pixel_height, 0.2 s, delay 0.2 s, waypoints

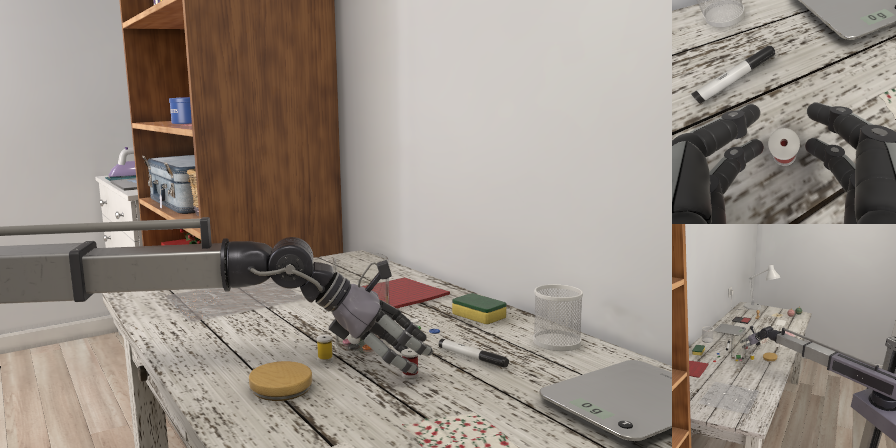R 112 413 1007, 78 63 1, 2 0 -100, 40, tips 18 -28 147, 18 28 147, -18 28 147, -18 -28 147. Camera 458, -1 20 98, 100 4 0

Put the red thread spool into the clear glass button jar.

R413349045500500500484t500510500i500492500m500492500r500508500
